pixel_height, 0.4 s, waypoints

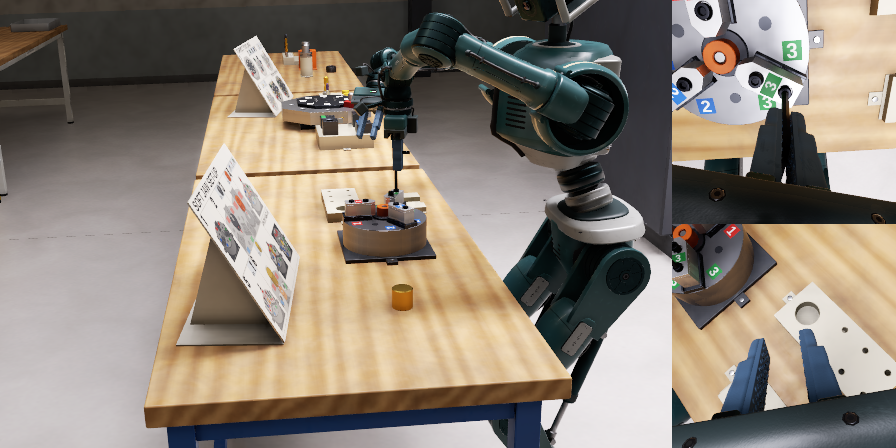R 65 493 2154, -26 77 -58, -91 1 42, 26. L 129 518 1941, 0 100 0, 21 0 98, 6. Base. Camera 692, -1 32 95, 100 2 0

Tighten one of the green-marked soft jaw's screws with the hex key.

R366133199 L396164174500608500494 B500500500
